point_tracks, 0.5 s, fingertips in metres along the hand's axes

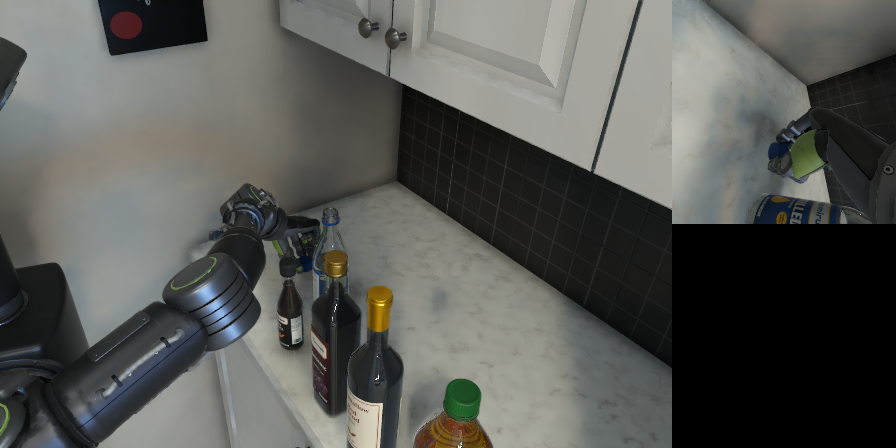R -66 70 1113, 35 83 43, 34 -54 77, 26, tips 16 26 114, 25 67 113, 7 69 115, -12 47 58, -25 44 53. Camera 737, 0 -84 -55
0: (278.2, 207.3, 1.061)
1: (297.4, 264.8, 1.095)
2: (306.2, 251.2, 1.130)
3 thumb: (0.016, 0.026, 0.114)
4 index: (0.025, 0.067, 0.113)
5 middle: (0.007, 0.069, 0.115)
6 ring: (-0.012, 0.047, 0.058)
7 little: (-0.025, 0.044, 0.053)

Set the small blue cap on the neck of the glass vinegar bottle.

0: (267.1, 157.8, 0.952)
1: (292.9, 214.9, 1.013)
2: (295.4, 204.0, 1.036)
3 thumb: (0.016, 0.034, 0.111)
4 index: (0.025, 0.066, 0.113)
5 middle: (0.007, 0.065, 0.114)
6 ring: (-0.012, 0.047, 0.057)
7 little: (-0.025, 0.045, 0.052)
